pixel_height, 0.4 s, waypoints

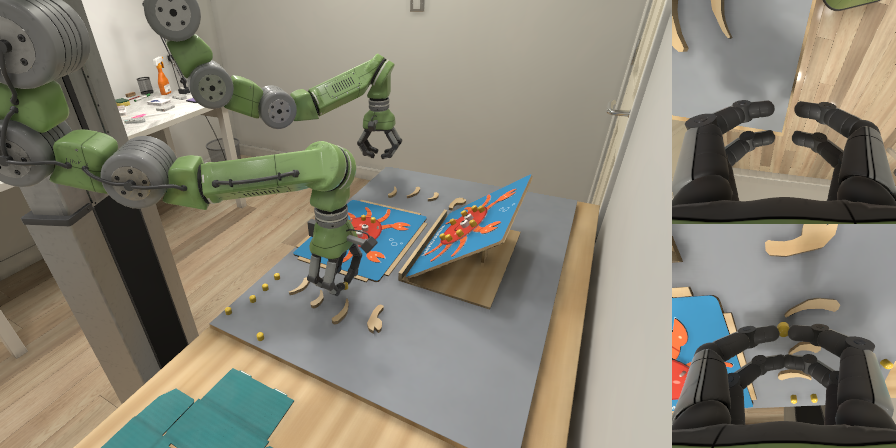R -31 535 636, 0 100 -1, -55 -1 -83, 8, tips 18 -12 130, 18 12 130, -18 6 130, -18 -6 130. L 104 505 1197, 1 100 0, -93 1 37, 19, tips 18 17 131, 18 -17 131, -18 -17 130, -18 17 130. Base. Camera 580, -3 53 85, 100 6 0

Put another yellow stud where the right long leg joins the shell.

R341250044501449500492t500505497i500491496m500491495r500509495 L379156075500500500499t500499500i500500500m500500500r500499500
